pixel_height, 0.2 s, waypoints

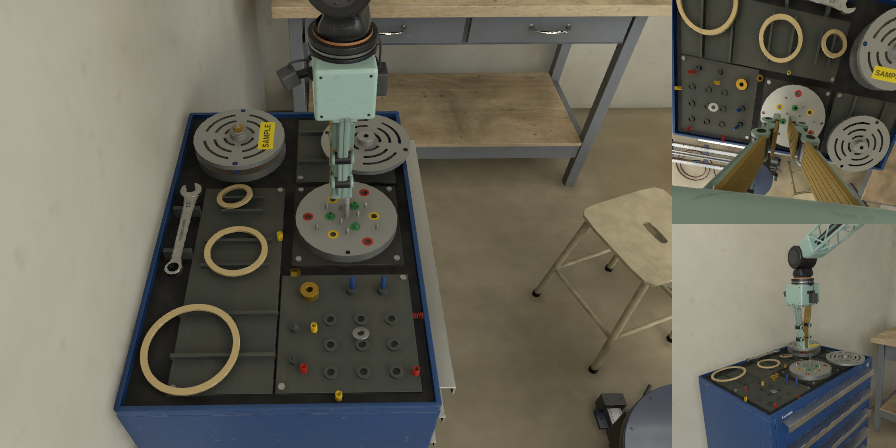R 9 628 659, 0 100 0, -7 0 100, 17. Camera 763, 0 74 67, 100 0 0

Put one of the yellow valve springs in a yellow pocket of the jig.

R308182135500480500500
